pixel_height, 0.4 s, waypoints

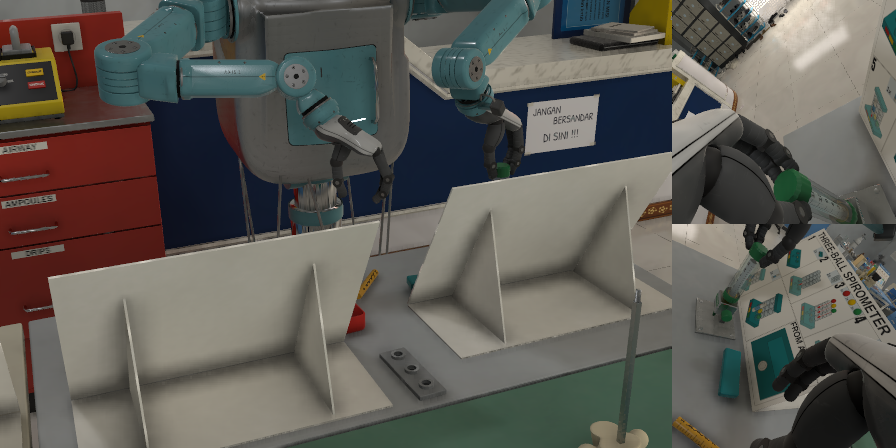R 28 497 1356, 0 100 0, 94 0 -35, 48, tips 15 15 124, 24 78 126, 7 78 125. L 280 486 1427, 0 100 0, -75 0 -66, 25, tips 15 -27 124, 24 -67 125, 6 -67 124. Base. Camera 684, -1 38 93, 100 3 0

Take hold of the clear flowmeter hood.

R360191188500500500501t500500500i500501500m500500500 L500168198500522500485t501485496i499508498m500504499 B500500500
